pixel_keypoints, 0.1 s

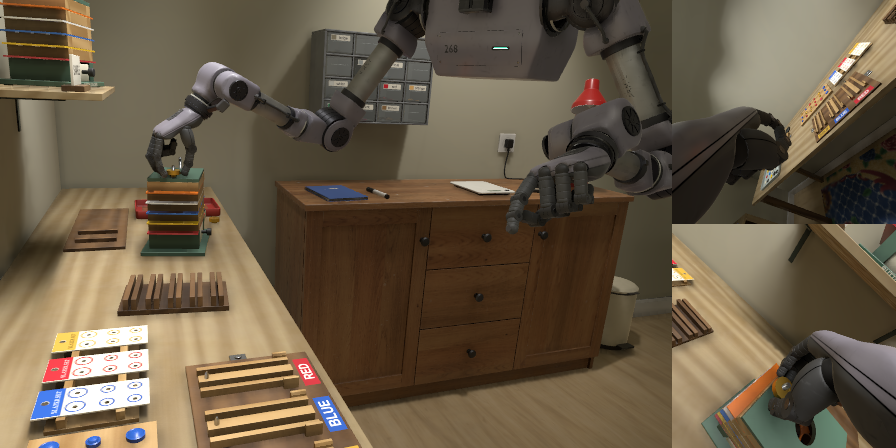R -360 -119 1174, -5 96 27, -88 8 -46, 30, tips 15 24 124, 22 69 125, 5 70 125, -11 40 65, -27 38 59. L 274 20 674, -15 95 -27, 81 28 52, 0, tips 32 -78 94, 26 -110 121, 5 -40 64, -11 -38 59, -27 -36 54. Base. Camera 396, 5 -97 -26

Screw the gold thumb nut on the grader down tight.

R336337501348416510327420491t500500500i500500500m500500500r500500500l500500500 L716393500717524500708518500t500500500i500501500m500500501r500500500l500500500 B500500500
